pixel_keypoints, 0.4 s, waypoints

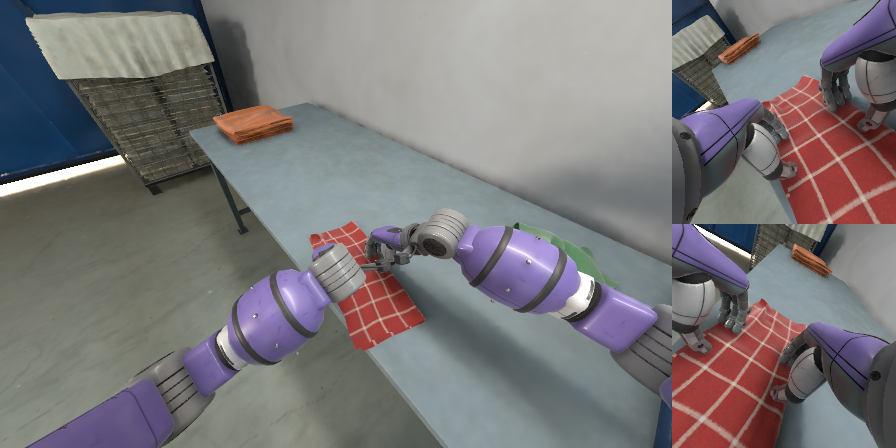R 107 97 589, -12 74 67, -46 -64 62, 39, tips 15 20 124, 21 74 125, 4 74 125, -13 75 122. L 3 127 558, 11 66 74, 33 68 -66, 40, tips 15 -19 124, 21 -74 126, 4 -74 125, -13 -75 122. Base. Head 0 45. Camera 1305, 0 -71 -71

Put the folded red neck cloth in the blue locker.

R552506503545565508534544499t500500500i500500500m500500500r500500500 L494533504503589508496563499t500500501i500500500r500500500 B500500500
